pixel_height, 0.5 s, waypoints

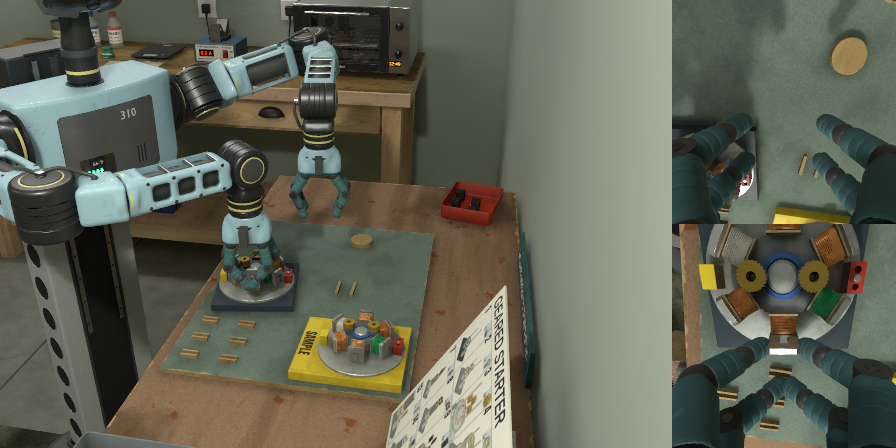R -159 650 1045, 0 100 1, 100 0 -1, 18, tips 19 -17 130, 19 17 130, -19 5 130, -19 -4 131. L -37 603 1230, 0 100 0, 100 0 0, 49, tips 18 33 131, 19 -32 131, -19 -33 131, -19 33 131. Base. Camera 733, 0 46 89, 100 1 0

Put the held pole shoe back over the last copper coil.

R251282069500501500485t499530484i499457466m500462465r500540462 L320207130500500500501i500500500m500500500r500501500 B500500500
